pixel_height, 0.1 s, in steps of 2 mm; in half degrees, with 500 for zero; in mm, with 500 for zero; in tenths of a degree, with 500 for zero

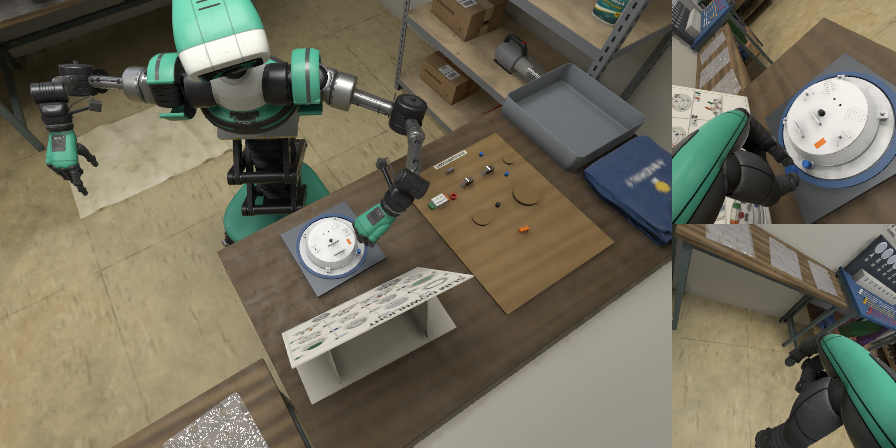R -690 857 651, 0 100 0, 2 0 -100, 55, tips 15 -1 125, 15 94 125, 6 43 74, -10 40 66, -22 39 60. L 53 965 515, 0 100 1, 88 -1 47, 0, tips 15 -35 125, 16 -57 127, 7 -44 65, -11 -42 57, -22 -41 52. Base. Camera 1870, -3 87 50, 100 3 0

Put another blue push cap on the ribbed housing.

R088176507500500500499t500500500i500500501m500500500r500500500l500500500 L347245453499512500499t501489497i502511497m500500500r500500500l501500500 B500500500
